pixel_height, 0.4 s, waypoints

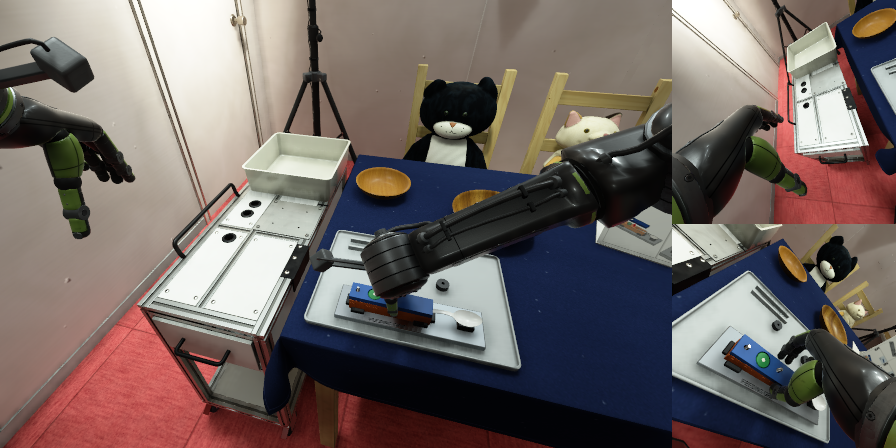R 109 459 350, 13 99 -1, 27 -2 96, 40, tips 15 19 124, 24 74 125, 7 74 126, -10 41 65, -22 40 58. L -293 222 322, 0 100 0, 12 0 -99, 96, tips 15 12 123, 21 -106 124, 4 -106 125, -13 -107 122, -28 -104 102. Base. Camera 517, 0 63 77, 100 0 0

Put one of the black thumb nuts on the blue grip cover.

R402281095501476502480t502516497i499491498m500491497r500499498l500500499 L103197295500500500500 B500500500
